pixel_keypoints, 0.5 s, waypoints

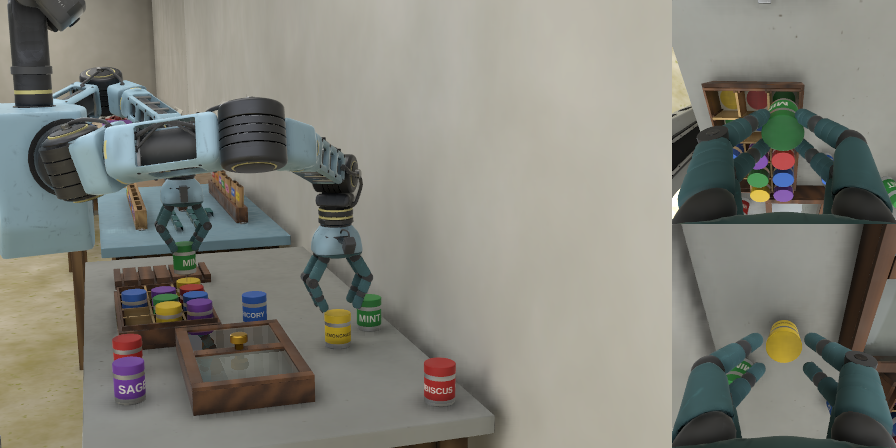R 2 131 1510, 2 98 19, -96 7 -27, 42, tips 19 -29 131, 19 29 131, -19 30 131, -19 -29 131. L -306 39 1756, 2 98 19, 96 -7 27, 24, tips 19 19 130, 19 -22 131, -19 -22 130, -19 20 130. Base. Camera 502, -1 -98 -19

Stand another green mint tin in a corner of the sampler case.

R501529502517628502486633503t500500500i500500500m500500500r500500500 L346478506357563505342566507t499490497i501519493m501519493r501482493
